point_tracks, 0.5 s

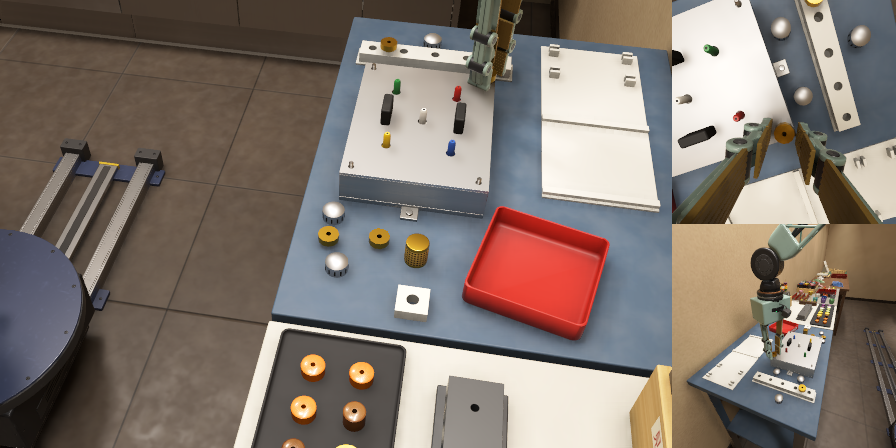R 228 -236 1163, -1 67 74, 60 -59 54, 35. Camera 782, 1 -67 -74
0: (501.3, -6.9, 1.074)
1: (478.5, 73.7, 1.148)
2: (496.8, 56.1, 1.178)

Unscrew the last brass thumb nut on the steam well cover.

0: (501.5, -7.0, 1.075)
1: (469.8, 65.7, 1.161)
2: (505.8, 63.5, 1.166)
